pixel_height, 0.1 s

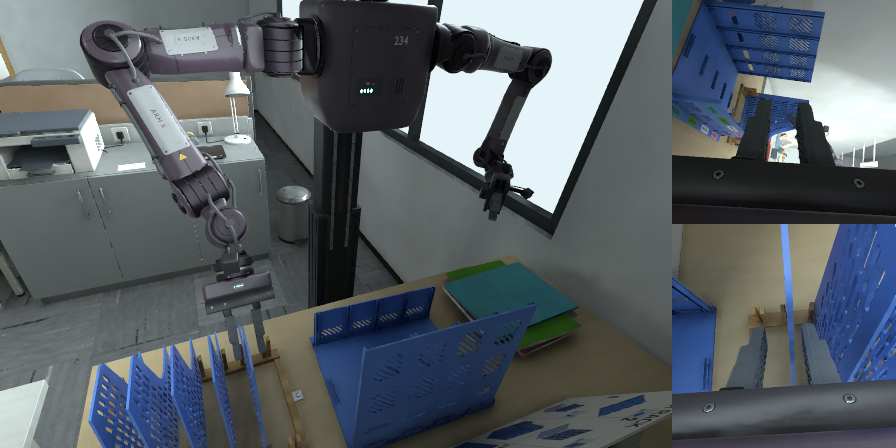R -126 493 388, 24 77 -59, -92 0 -39, 28. L 455 461 834, -39 14 -91, -6 -99 -13, 20. Base. Camera 728, 2 53 85, 100 -4 0

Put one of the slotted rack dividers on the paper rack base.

R250353228500500500500 L493211267 B500500500
